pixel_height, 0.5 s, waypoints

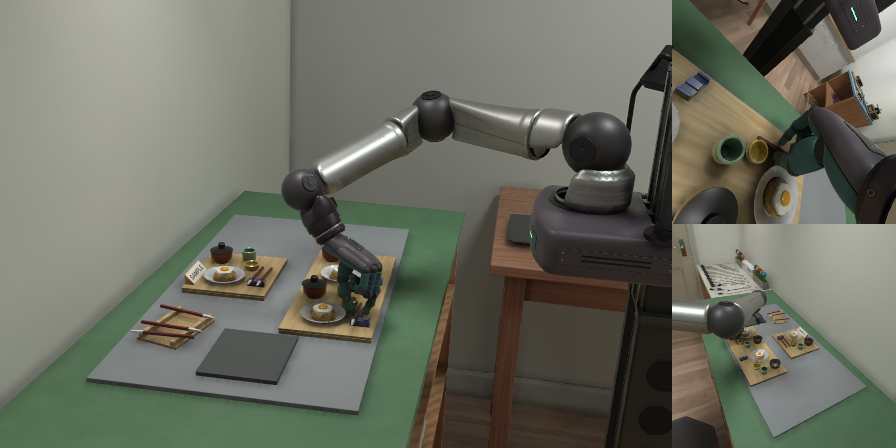R 59 652 1361, -3 98 -19, 97 -1 -24, 3, tips 15 34 124, 15 61 126, 7 43 69, -10 41 61, -22 40 56. Base. Camera 689, 1 34 94, 100 -3 0

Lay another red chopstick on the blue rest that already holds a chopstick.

R358298052500500500499t500500500i500499500m500500504r500500504l501499503
